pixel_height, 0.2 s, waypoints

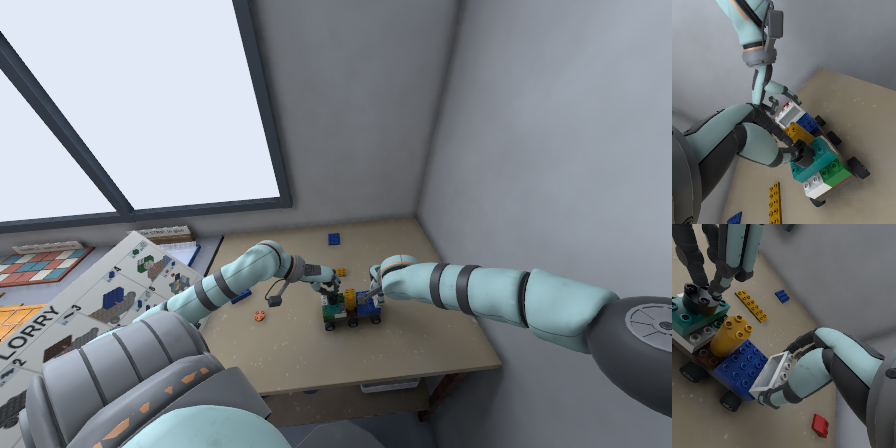R 82 531 364, 0 100 0, -13 0 99, 40, tips 12 3 105, 13 74 105, 5 38 53. L -39 509 348, 25 97 4, -95 26 -17, 0, tips 12 -31 104, 13 -48 106, 5 -36 62. Base. Head 40 35. Camera 623, -3 63 78, 100 5 0

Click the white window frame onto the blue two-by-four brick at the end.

R375289092500500496485t500513500i501488500m500500500 L331292108500500500512t501512503m500500499 B500500500
